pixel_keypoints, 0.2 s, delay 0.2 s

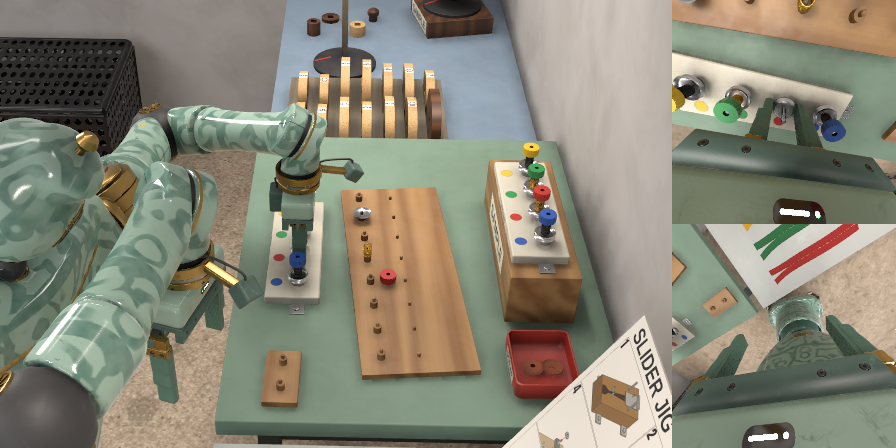R -162 146 1095, -1 79 61, -32 57 -75, 110. L -57 34 1552, -1 79 62, -2 62 -79, 30. Base. Camera 1014, 1 -79 -61

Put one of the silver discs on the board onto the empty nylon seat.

L462444502463545506464525498 B500500500
